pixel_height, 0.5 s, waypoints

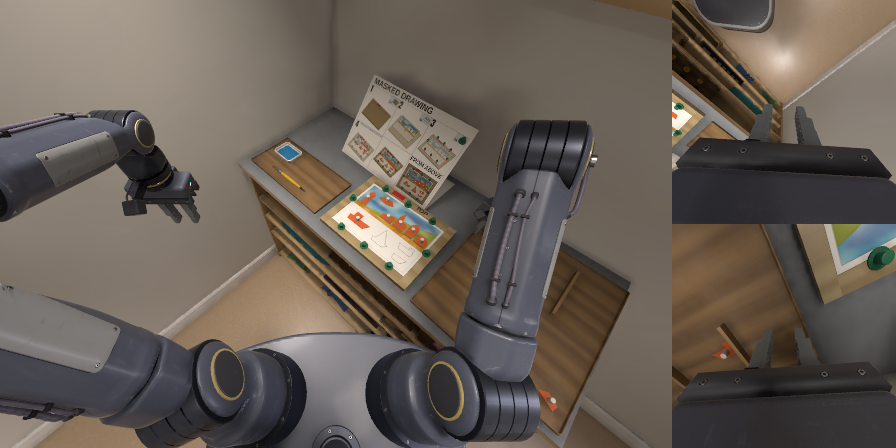R 445 701 428, 0 100 0, -39 0 92, 29. L -336 495 353, 0 100 0, -100 0 0, 30. Base. Head 0 56. Camera 768, 0 83 56, 100 0 0

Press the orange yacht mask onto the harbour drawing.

R539248062499515500500 L185216273 B500500500 E500500
